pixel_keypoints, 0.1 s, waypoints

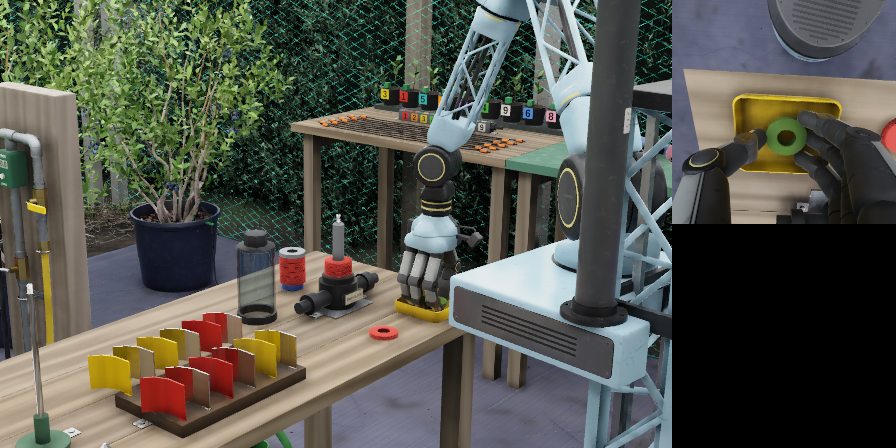R 199 147 2037, 0 96 28, -64 21 -73, 50, tips 0 -34 176, 30 26 177, 0 39 178, -30 26 177. Camera 745, 0 -96 -28

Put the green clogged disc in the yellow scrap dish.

R598522500606598501585613499t500499500i500501500m500501500r500500500
